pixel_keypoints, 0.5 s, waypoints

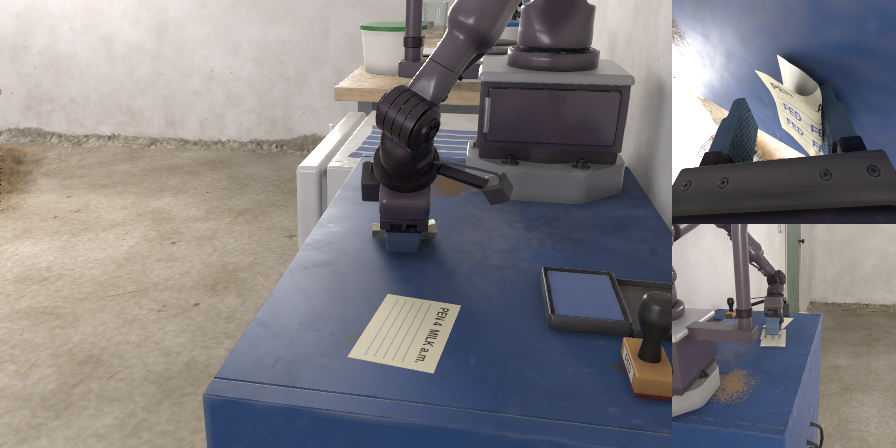R 81 -5 811, 6 54 84, -8 84 -54, 56. Camera 1220, -1 -93 -36

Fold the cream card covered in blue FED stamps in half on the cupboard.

R572374488570423501568538468
